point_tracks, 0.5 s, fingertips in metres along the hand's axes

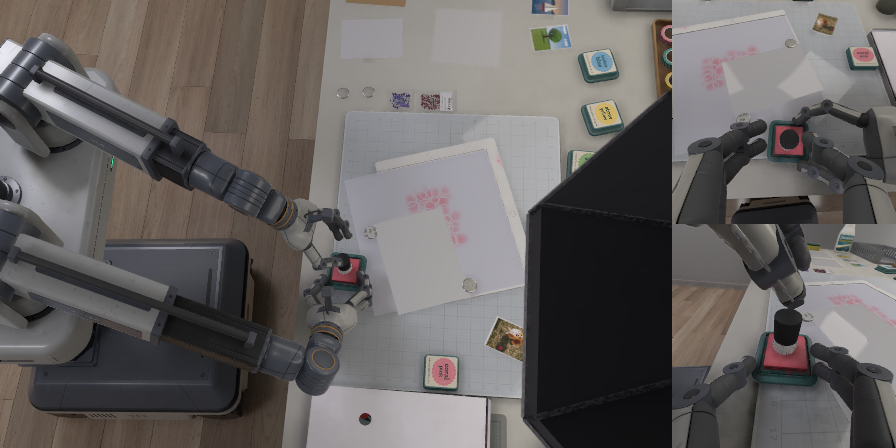R 12 112 1625, 18 -58 79, 97 -1 -23, 60, tips 0 -39 145, 12 36 146, -12 40 146. L 5 44 1568, 63 40 67, -16 91 -39, 37, tips 0 28 146, 12 -27 147, -12 -27 147. Camera 1553, -8 -41 -91
0: (329.7, 321.3, 1.530)
1: (321.3, 279.7, 1.634)
2: (361.3, 280.0, 1.615)
3 thumb: (0.000, -0.039, 0.145)
4 index: (0.012, 0.036, 0.146)
5 middle: (-0.012, 0.040, 0.146)
10: (295.4, 221.2, 1.488)
11: (335.2, 260.4, 1.556)
12: (339.9, 232.5, 1.579)
13 thumb: (0.000, 0.028, 0.146)
14 index: (0.012, -0.027, 0.147)
15 middle: (-0.012, -0.027, 0.147)

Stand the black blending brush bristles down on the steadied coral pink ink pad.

0: (318.6, 331.7, 1.464)
1: (303.0, 287.6, 1.571)
2: (359.9, 288.2, 1.546)
3 thumb: (0.000, -0.054, 0.145)
4 index: (0.012, 0.053, 0.146)
5 middle: (-0.012, 0.053, 0.147)
10: (291.4, 186.5, 1.449)
11: (331.0, 236.2, 1.512)
12: (338.6, 192.5, 1.547)
13 thumb: (0.000, 0.043, 0.146)
14 index: (0.012, -0.042, 0.147)
15 middle: (-0.012, -0.042, 0.147)
